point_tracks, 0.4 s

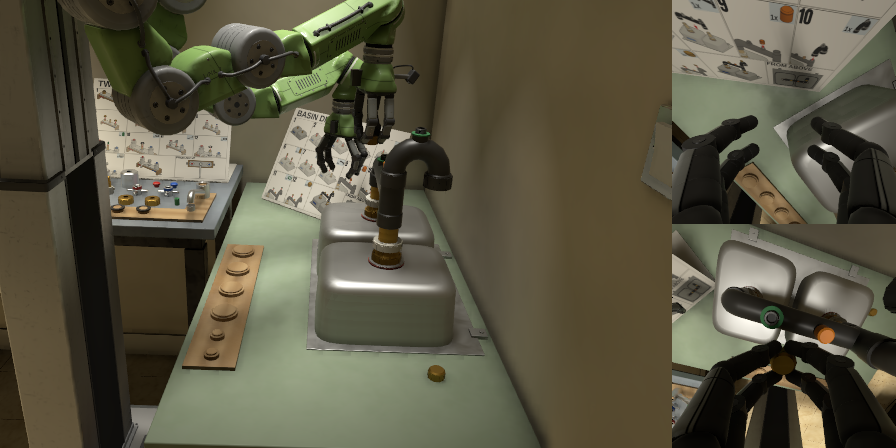R 72 -180 1204, -6 93 37, 32 37 -87, 2, tips 19 -10 146, 18 8 146, -18 9 145, -18 -10 146. L 12 -143 1521, -5 92 38, 84 25 -49, 58, tips 19 37 146, 18 -37 146, -18 -37 147, -18 37 147. Base. Camera 637, 5 -92 -38
0: (375.3, 76.2, 1.160)
1: (368.3, 134.4, 1.214)
2: (372.3, 137.0, 1.195)
3: (0.019, -0.010, 0.146)
4: (0.018, 0.008, 0.146)
5: (-0.018, 0.009, 0.145)
6: (-0.018, -0.010, 0.146)
10: (342.1, 122.5, 1.475)
11: (352.4, 171.2, 1.502)
12: (327.1, 165.1, 1.540)
13: (0.019, 0.037, 0.146)
14: (0.018, -0.037, 0.146)
15: (-0.018, -0.037, 0.147)
16: (-0.018, 0.037, 0.147)
base: (0.000, 0.000, 0.000)

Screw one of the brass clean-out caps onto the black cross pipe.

0: (380.6, 82.7, 1.177)
1: (372.9, 139.8, 1.230)
2: (379.4, 142.0, 1.216)
3: (0.019, -0.006, 0.144)
4: (0.018, 0.000, 0.142)
5: (-0.018, 0.001, 0.142)
6: (-0.018, 0.001, 0.142)
10: (342.1, 122.4, 1.474)
11: (352.4, 171.2, 1.501)
12: (327.1, 165.0, 1.539)
15: (-0.018, -0.038, 0.147)
